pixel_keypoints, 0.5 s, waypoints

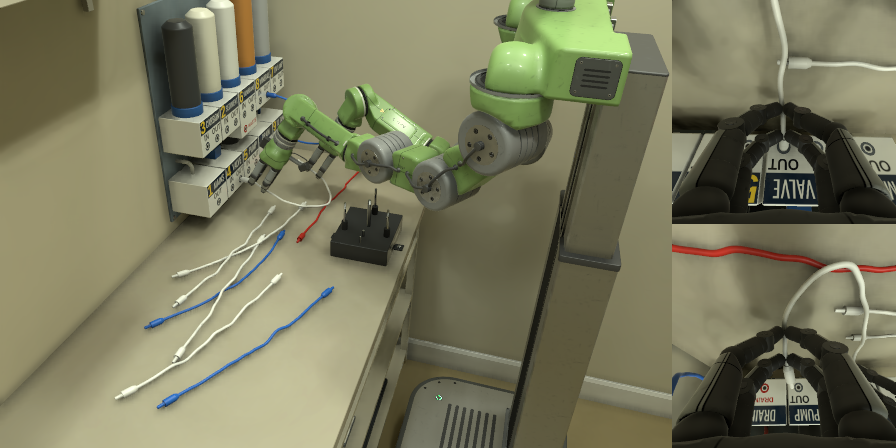R -58 -155 1735, -49 64 59, -30 51 -81, 0, tips 19 -7 148, 18 9 148, -18 10 148, -18 -6 148. L -205 -110 1654, -47 66 59, -30 51 -81, 0, tips 19 6 147, 18 -10 148, -18 -8 147, -18 8 148. Base. Camera 1691, 1 -84 -54

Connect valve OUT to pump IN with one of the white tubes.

R498371501480415501477419501t500543466i500446448m500446449r500553447 L439388499418439497422432501t500460468i500554450m500553449r500447450
